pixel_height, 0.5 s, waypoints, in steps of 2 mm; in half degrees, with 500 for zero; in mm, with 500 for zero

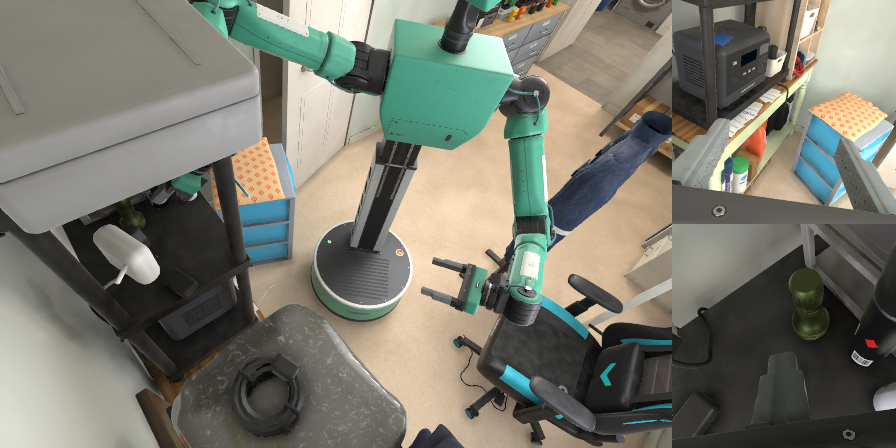R -295 625 480, -65 74 -18, -21 5 98, 0. L 343 774 412, -86 26 43, 45 0 89, 85. Camera 2021, 11 81 58, 99 -13 0

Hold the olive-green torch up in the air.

R150196700500500500541 L431275624499500501500
